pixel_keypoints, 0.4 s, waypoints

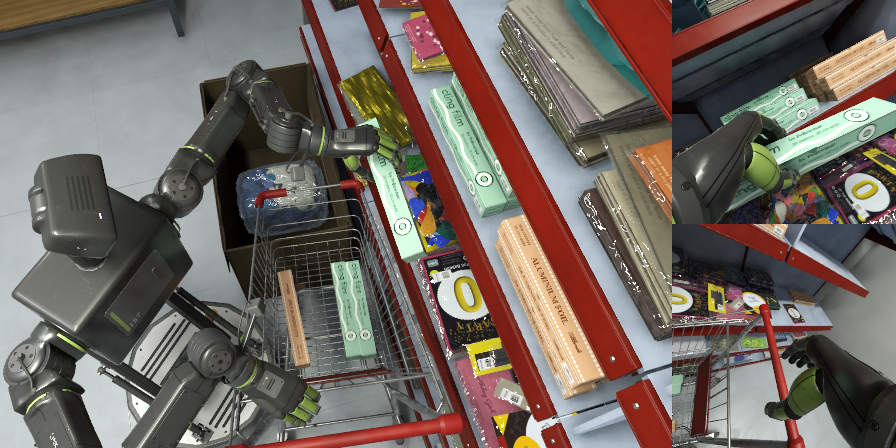R -80 312 1095, 10 40 91, 88 38 -27, 73, tips 15 3 124, 21 90 125, 4 91 125, -13 91 121, -28 93 108. L 103 -110 1210, 63 49 60, -77 37 51, 40, tips 15 -15 124, 22 -71 125, 4 -69 125, -12 -67 122, -28 -86 110. Camera 2256, -2 -46 -89

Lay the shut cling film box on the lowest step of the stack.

R445732500435729501480764499t500500500m500500500l500500500 L519321479548377479565360486t504459487i498520495m500510497r500506498l500501500
